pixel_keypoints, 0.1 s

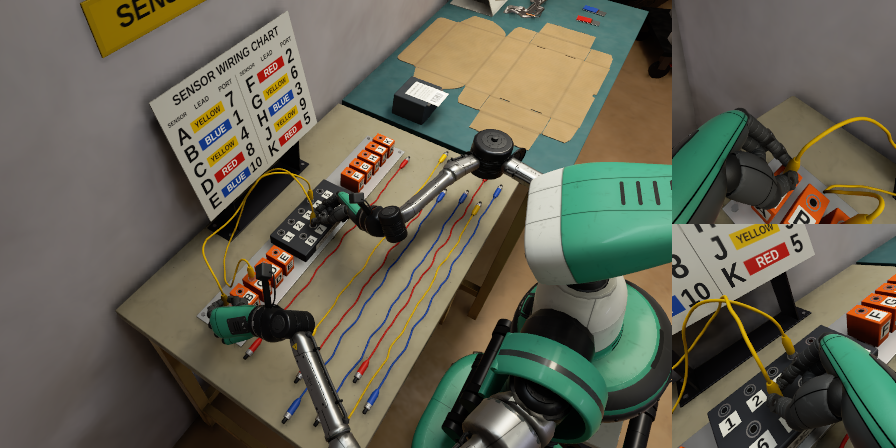R -47 -16 1155, -81 37 45, -2 -79 62, 0, tips 19 37 124, 16 57 126, 6 45 63, -10 43 55, -22 42 50. L -230 162 982, -27 -16 95, 93 -30 22, 0, tips 16 -37 123, 16 -58 125, 6 -45 63, -10 -43 56, -22 -42 51. Base. Camera 1805, 2 -63 -78

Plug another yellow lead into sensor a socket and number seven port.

R519464507479498508479489508t500529486i505471485m500500500r500499500l501500500 L393647513394615512386620512t502474488i506528486m500500500r500500500l500500500 B500500500
